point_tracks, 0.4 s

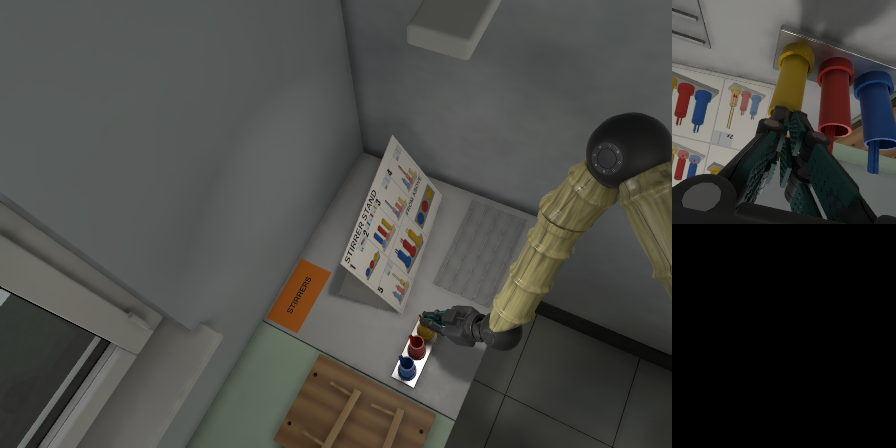R 240 245 1340, -49 8 87, -47 82 -34, 5. Base. Camera 1467, -13 -45 -88
0: (464.1, 325.0, 1.235)
1: (432.9, 316.4, 1.344)
2: (428.8, 325.1, 1.336)
base: (0.000, 0.000, 0.000)

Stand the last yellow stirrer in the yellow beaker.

0: (464.0, 324.9, 1.236)
1: (435.3, 310.7, 1.350)
2: (425.9, 331.3, 1.330)
